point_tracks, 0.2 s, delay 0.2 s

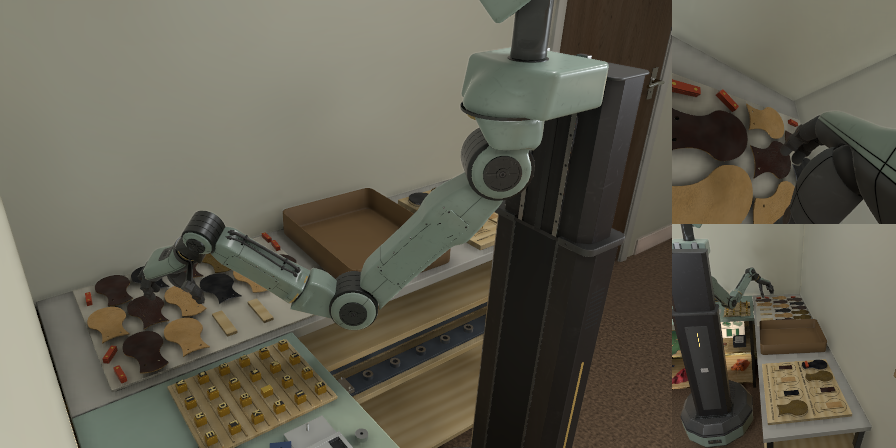R -375 165 1364, 7 65 76, -97 -12 20, 99, tips 19 -3 149, 31 115 150, 8 115 150, -13 49 80. Base. Camera 879, -2 -89 -45
0: (159.4, 263.1, 1.273)
1: (198.3, 297.3, 1.352)
2: (151.7, 290.0, 1.376)
3: (0.019, -0.003, 0.149)
4: (0.031, 0.115, 0.150)
5: (0.008, 0.115, 0.150)
6: (-0.013, 0.049, 0.080)
base: (0.000, 0.000, 0.000)

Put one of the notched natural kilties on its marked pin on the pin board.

0: (165.6, 294.6, 1.308)
1: (203.2, 326.0, 1.388)
2: (157.3, 318.6, 1.410)
3: (0.019, -0.002, 0.149)
